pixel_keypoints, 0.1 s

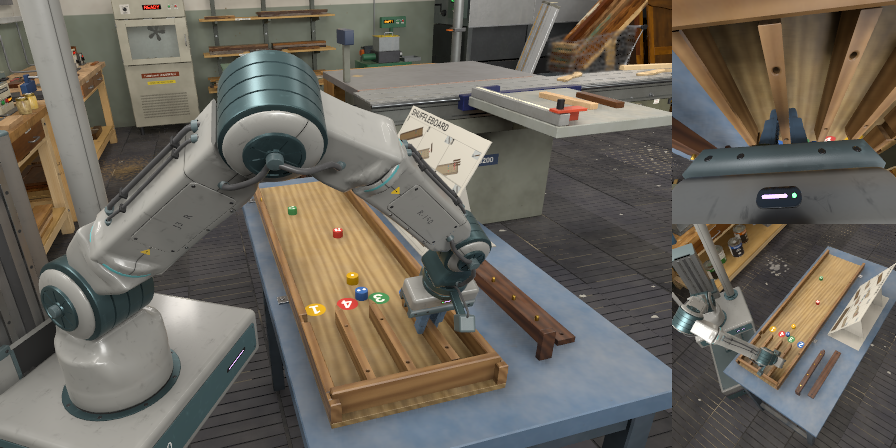R 157 174 865, -7 68 73, -97 14 -22, 13. Base. Camera 1419, -3 -91 -42

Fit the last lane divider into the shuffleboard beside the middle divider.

R603593503593651501583655504 B500500500
